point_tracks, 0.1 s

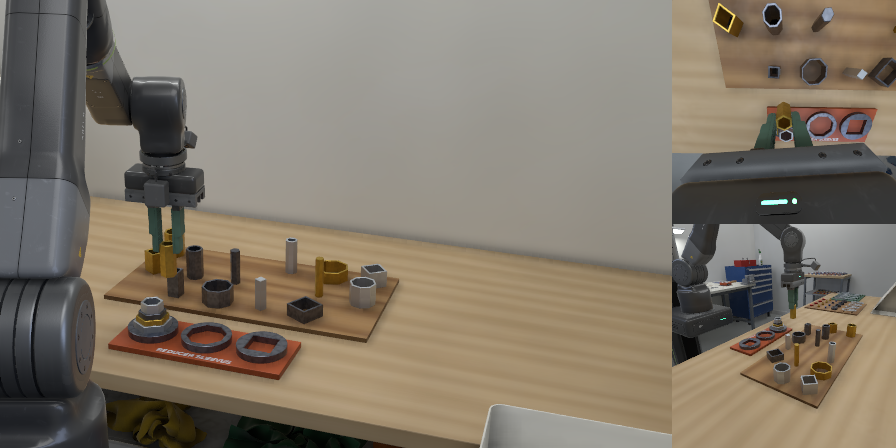R -261 30 1388, -3 93 38, 98 9 -16, 21. Base. Camera 1476, 3 -93 -37
0: (163.1, 169.3, 1.343)
1: (154.1, 241.4, 1.391)
2: (179.6, 243.9, 1.385)
base: (0.000, 0.000, 0.000)

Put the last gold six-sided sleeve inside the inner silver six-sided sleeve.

0: (151.1, 179.8, 1.299)
1: (145.3, 254.1, 1.347)
2: (164.7, 256.7, 1.340)
